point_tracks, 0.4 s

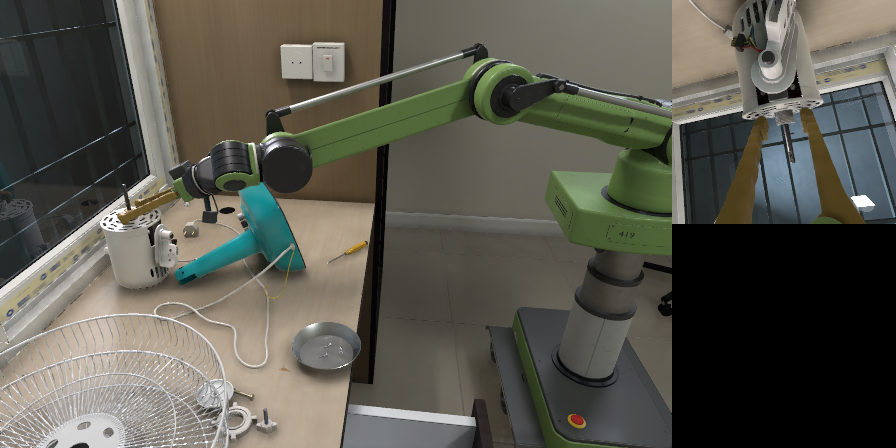R -425 -28 995, -88 32 34, -17 45 -88, 50. Camera 606, 0 -89 -46
0: (177.4, 189.7, 0.954)
1: (142.5, 202.7, 1.025)
2: (124.4, 216.9, 0.964)

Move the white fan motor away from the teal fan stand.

0: (177.4, 190.6, 0.954)
1: (142.5, 203.4, 1.026)
2: (124.4, 217.7, 0.965)
